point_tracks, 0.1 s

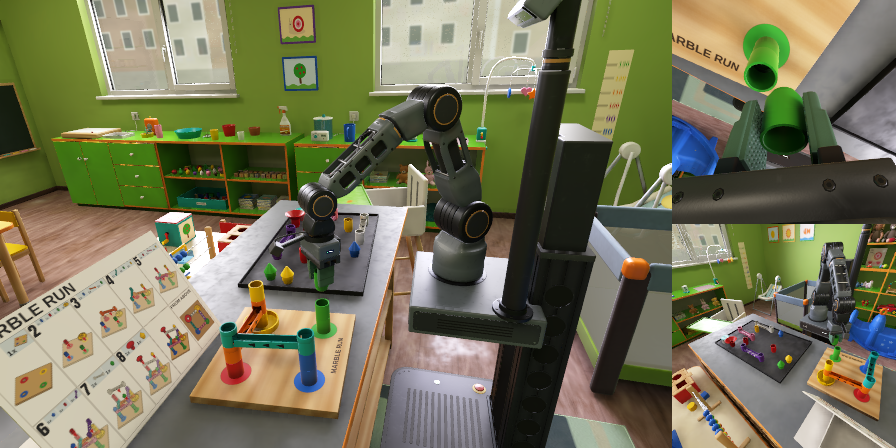R -35 123 902, 3 92 40, -52 -33 79, 33. Base. Camera 624, -4 -92 -40
0: (317.7, 228.9, 0.854)
1: (325.7, 280.2, 0.881)
2: (314.8, 270.4, 0.923)
base: (0.000, 0.000, 0.000)

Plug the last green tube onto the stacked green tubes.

0: (318.7, 236.3, 0.835)
1: (323.3, 285.3, 0.874)
2: (319.0, 281.4, 0.890)
